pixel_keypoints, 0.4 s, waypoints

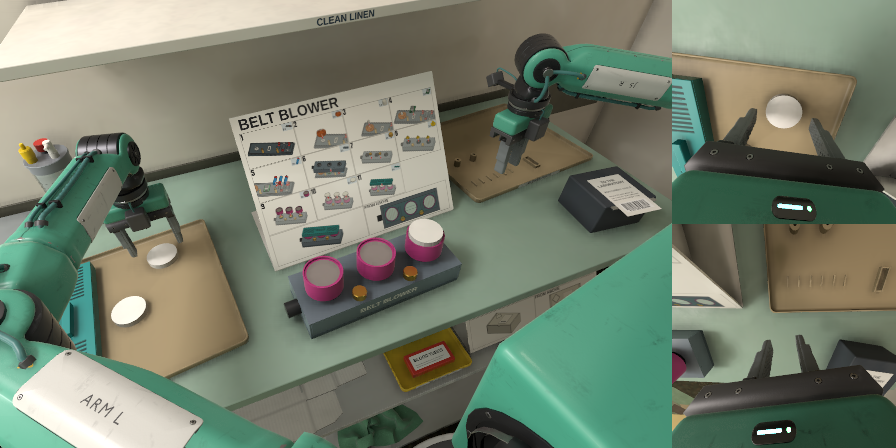R 355 -126 805, 4 72 70, 83 -42 38, 34. L -361 38 781, 4 71 70, 92 -31 26, 78. Base. Camera 610, -4 -71 -70

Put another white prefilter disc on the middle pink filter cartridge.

R687328501661415500678401500 L303477528350529525301552525 B500500500
